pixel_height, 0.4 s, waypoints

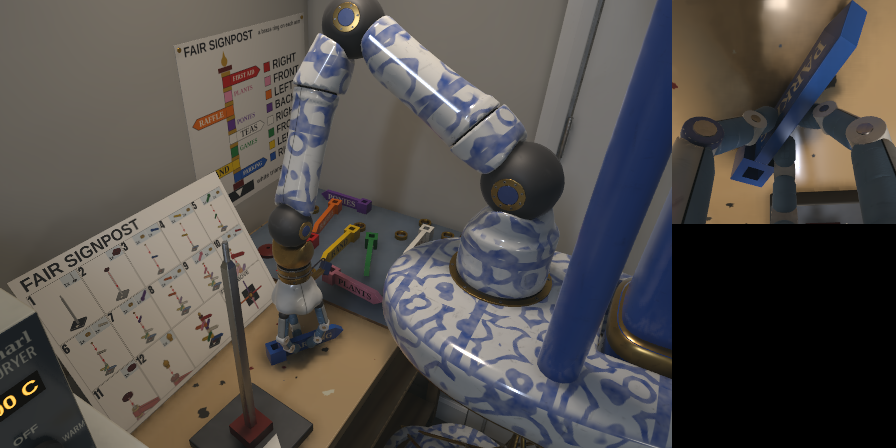R -63 689 659, 4 100 -7, 43 -8 -90, 16, tips 0 -13 146, 15 9 147, -15 9 146. Base. Camera 715, 0 54 84, 100 -1 0

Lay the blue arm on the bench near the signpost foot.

R300339026500500500508t500483496i499499498m500498501 B500500500
